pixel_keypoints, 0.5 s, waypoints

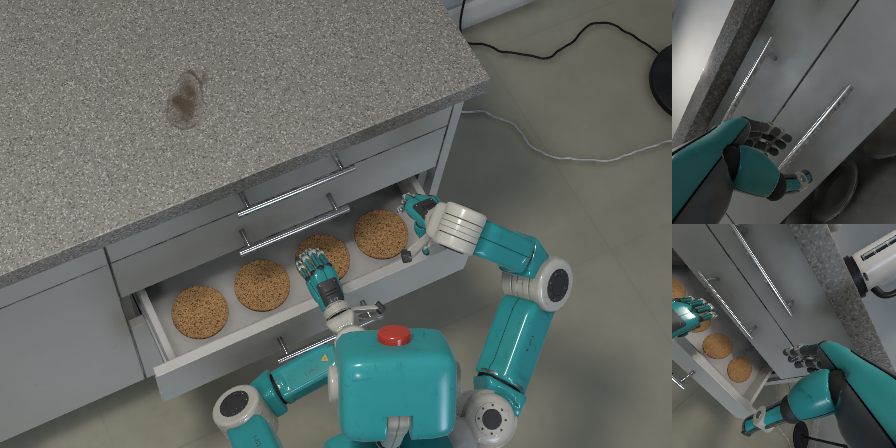R 116 8 1676, -5 44 90, -44 -82 37, 63, tips 10 -8 81, 14 69 82, 3 70 83, -8 70 80, -19 69 68. L -33 65 1827, -39 -39 83, 22 84 50, 31, tips 10 -11 82, 14 -51 83, 3 -51 83, -9 -52 80, -19 -53 72. Camera 2328, 6 -43 -90

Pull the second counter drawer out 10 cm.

R586451500 L488556518464529518456488516t500501500i500500500m500499500r500500500l500500500
